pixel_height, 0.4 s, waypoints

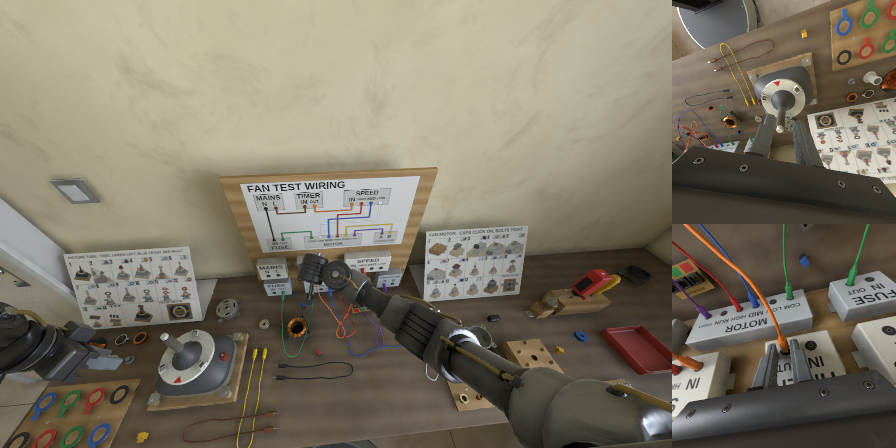R -71 683 487, -4 85 52, -100 1 -9, 18. L -468 513 158, 9 98 18, -91 1 41, 28. Base. Camera 864, 0 67 75, 100 0 0

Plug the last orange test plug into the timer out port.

R315274182500500500500 L106358352 B500500500
